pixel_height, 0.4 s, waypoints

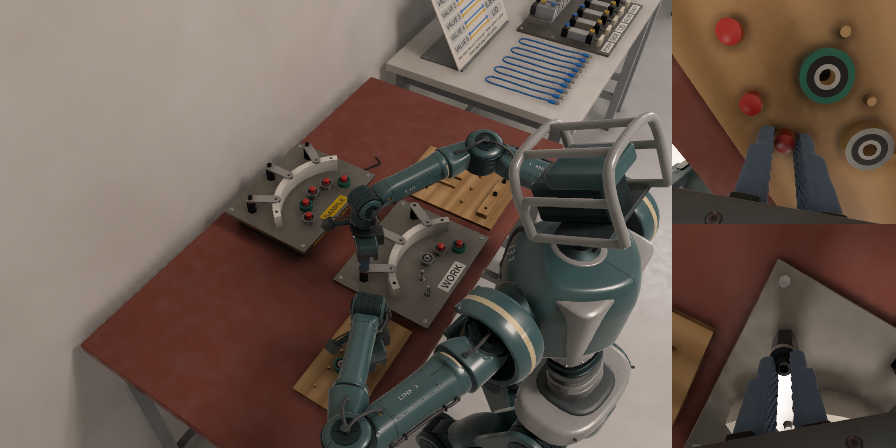R 31 1172 948, 0 100 0, -13 0 99, 12. L 31 1222 702, 0 100 -1, -26 1 97, 18. Base. Camera 1239, -2 74 68, 100 3 0

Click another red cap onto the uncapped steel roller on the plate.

R363263064500511500488 L367362017500500500482 B500500500
